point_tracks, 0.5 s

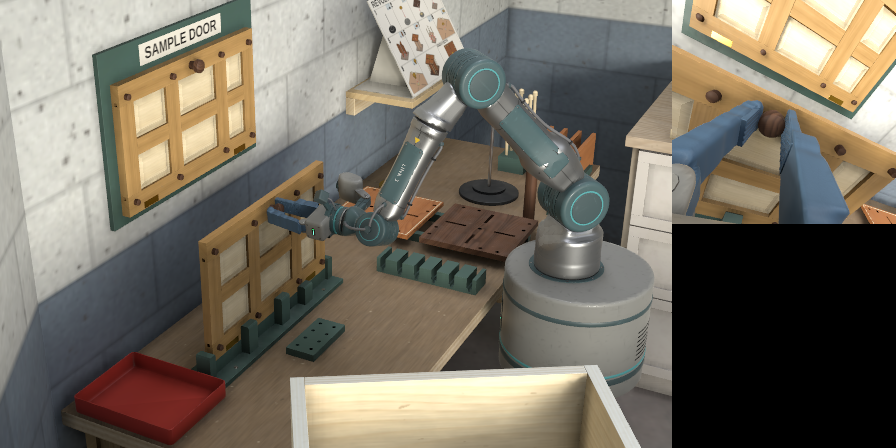R -127 -40 2395, -86 -20 46, 49 -53 69, 28. Base. Camera 1310, 0 -90 -43
0: (324.5, 216.0, 2.340)
1: (272.9, 210.7, 2.378)
2: (284.1, 199.8, 2.411)
base: (0.000, 0.000, 0.000)

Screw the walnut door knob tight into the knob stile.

0: (323.7, 221.5, 2.342)
1: (274.0, 207.1, 2.379)
2: (279.9, 217.6, 2.411)
